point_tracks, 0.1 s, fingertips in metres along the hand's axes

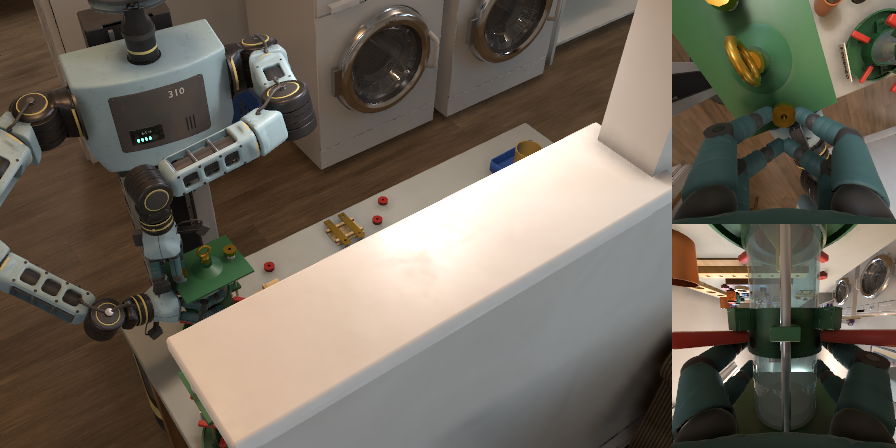R -259 134 1544, 80 -21 57, -57 -58 59, 67, tips 18 -41 131, 19 43 131, -19 39 131, -19 -37 131. L -319 96 1464, 2 71 71, 15 70 -70, 17, tips 19 16 130, 19 -17 131, -19 -5 126, -19 5 126. Base. Camera 1343, -2 -70 -71
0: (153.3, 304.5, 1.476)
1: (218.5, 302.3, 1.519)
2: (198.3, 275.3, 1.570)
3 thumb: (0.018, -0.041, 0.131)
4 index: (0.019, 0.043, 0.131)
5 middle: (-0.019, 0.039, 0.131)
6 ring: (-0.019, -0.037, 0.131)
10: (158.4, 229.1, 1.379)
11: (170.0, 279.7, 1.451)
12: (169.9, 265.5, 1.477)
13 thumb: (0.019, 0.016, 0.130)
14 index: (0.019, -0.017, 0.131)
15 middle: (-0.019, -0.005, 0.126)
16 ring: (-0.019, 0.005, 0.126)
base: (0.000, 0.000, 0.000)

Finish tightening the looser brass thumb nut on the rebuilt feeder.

0: (153.5, 304.8, 1.476)
1: (216.9, 299.5, 1.523)
2: (199.9, 277.2, 1.565)
3 thumb: (0.018, -0.009, 0.124)
4 index: (0.023, -0.007, 0.114)
5 middle: (-0.015, -0.008, 0.113)
6 ring: (-0.015, 0.008, 0.114)
10: (158.8, 225.3, 1.384)
11: (168.0, 272.9, 1.461)
12: (172.4, 264.6, 1.476)
13 thumb: (0.018, -0.016, 0.111)
14 index: (0.019, 0.030, 0.094)
15 middle: (-0.019, 0.027, 0.099)
16 ring: (-0.019, -0.027, 0.099)
